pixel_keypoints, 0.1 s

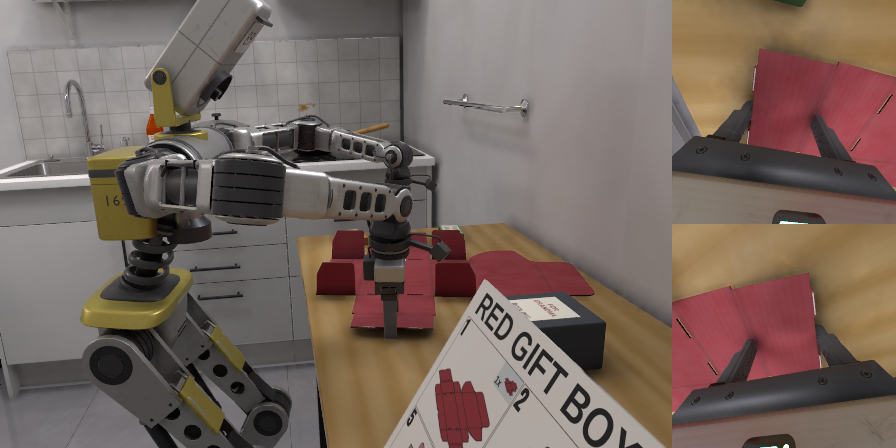R 96 162 962, 5 94 33, -13 34 -93, 81. L 161 34 1430, 3 98 18, -14 19 -97, 80. Base. Camera 428, -4 -96 -26

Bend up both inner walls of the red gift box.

R553536498555610499553653499 L561444498561519497562508497 B500500500
